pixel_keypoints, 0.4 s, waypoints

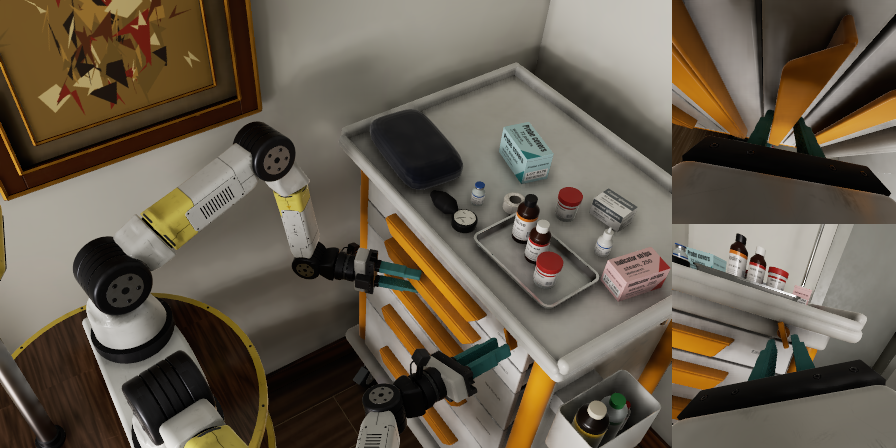R 314 242 1374, 86 -37 34, 43 19 -89, 26. L 187 135 1671, 96 19 -20, -2 -69 -72, 36. Camera 2157, -2 -69 -72

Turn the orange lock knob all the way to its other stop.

R620716506661670506677682506 L529568500577579508577587492
